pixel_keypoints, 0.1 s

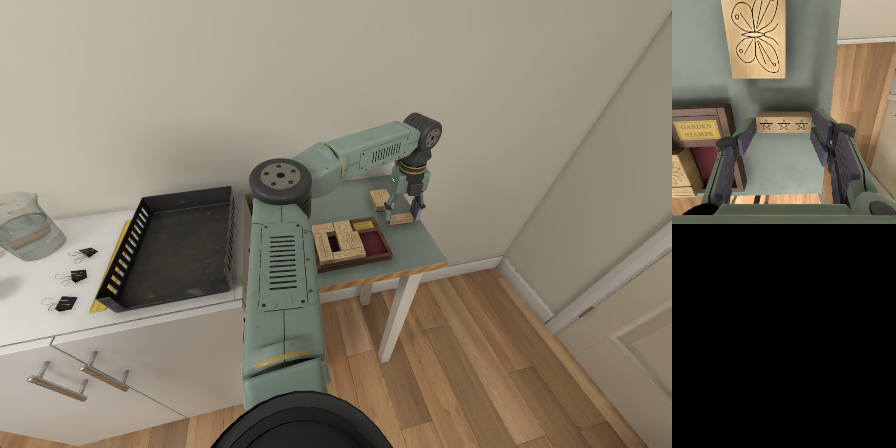R 189 -31 768, 0 72 70, 98 -12 13, 69. Camera 552, 0 -72 -70

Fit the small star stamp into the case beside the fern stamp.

R573423481551478484578474483
